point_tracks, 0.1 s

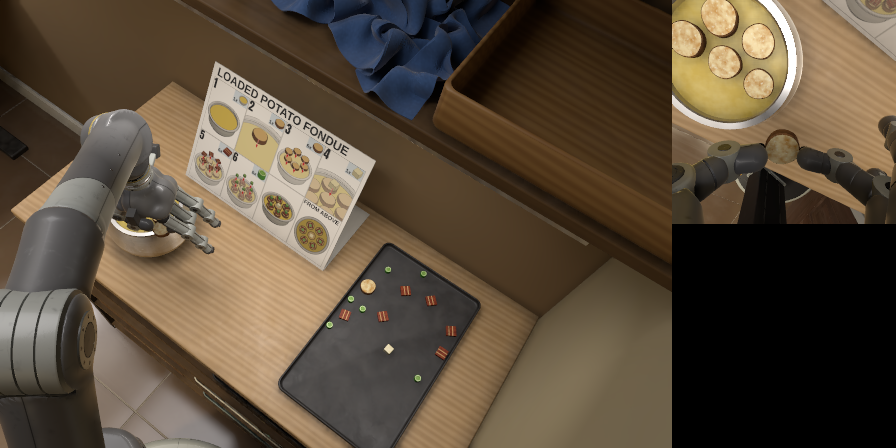R -350 10 1087, -3 51 86, 99 11 -3, 26, tips 0 -27 158, 30 100 173, 0 22 160, -30 100 174. Base. Camera 1923, 8 -49 -87
0: (144.2, 194.7, 0.984)
1: (149.6, 226.5, 1.088)
2: (172.0, 229.0, 1.086)
3: (0.000, -0.027, 0.158)
4: (0.030, 0.100, 0.173)
5: (0.000, 0.022, 0.160)
6: (-0.030, 0.100, 0.174)
base: (0.000, 0.000, 0.000)

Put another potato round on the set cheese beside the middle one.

0: (124.1, 183.6, 1.002)
1: (135.0, 215.6, 1.107)
2: (149.6, 218.5, 1.105)
3: (0.000, -0.024, 0.157)
4: (0.030, 0.100, 0.174)
5: (0.000, 0.017, 0.158)
